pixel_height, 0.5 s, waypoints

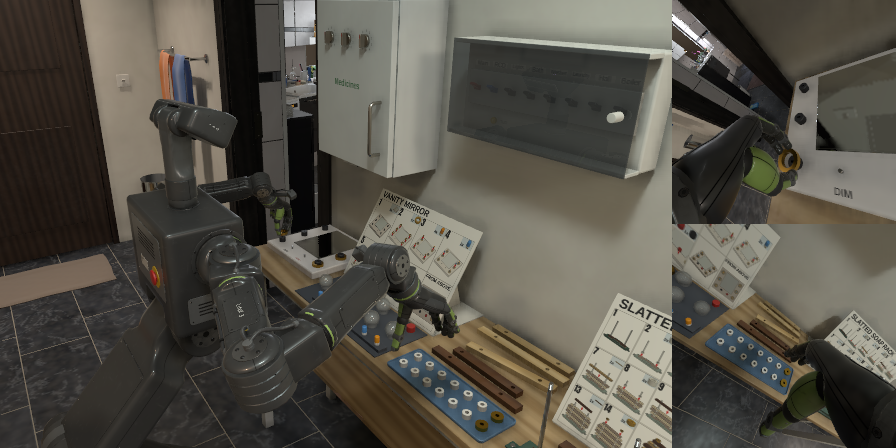R 164 623 923, -1 100 0, 84 1 55, 96, tips 15 -12 123, 21 106 124, 4 106 125, -13 107 122, -28 104 102. L -187 758 1776, 0 100 0, -38 0 -92, 30, tips 14 -23 124, 24 -68 125, 6 -69 125, -10 -43 56, -22 -42 51. Base. Camera 831, 0 38 92, 100 0 0

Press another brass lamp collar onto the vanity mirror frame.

R418335208t500500500 L281229070500500500485t501489498i500505499m501505498r500500500l500500500 B500500500
